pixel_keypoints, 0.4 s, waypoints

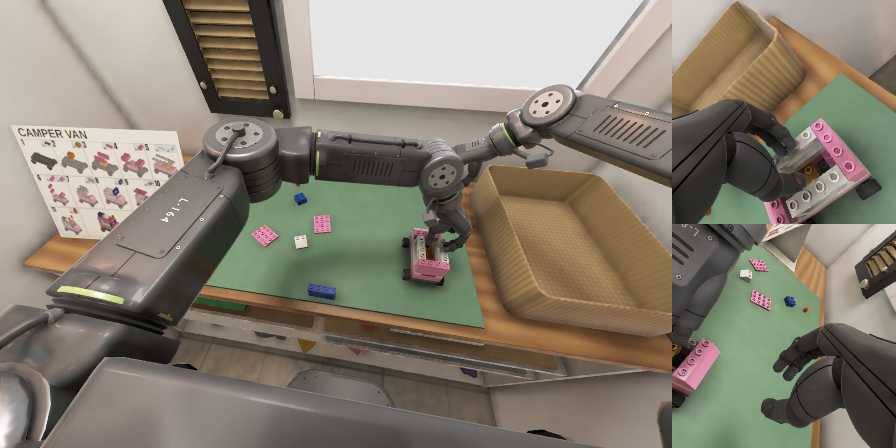R 271 -93 531, 0 62 78, -95 -24 19, 27, tips 13 20 104, 20 60 105, 5 59 105, -8 34 56, -18 33 51. L 226 43 495, -15 61 78, -97 -23 -1, 26, tips 13 -21 105, 20 -59 106, 6 -60 106, -9 -34 55, -18 -33 50. Base. Head 8 51. Camera 541, 0 -62 -78

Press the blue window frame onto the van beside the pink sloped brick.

R637370499625443498601436501t500500500i500500500m500500500r500500500l500500500 L637469482594521485610528485t499501500i500501500m499502500l500500500 B500500500 E499500
